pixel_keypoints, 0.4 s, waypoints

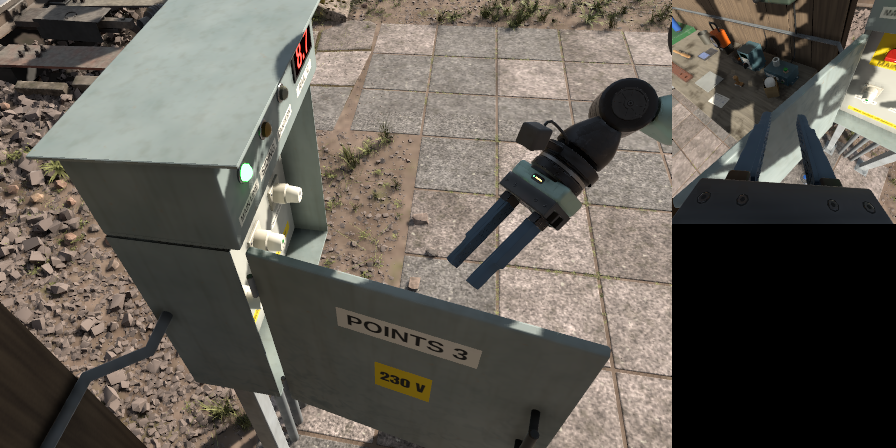R 158 52 609, -65 73 18, -34 -51 79, 34. Camera 1791, -7 -67 -74

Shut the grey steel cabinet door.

R714535345659693389623638378
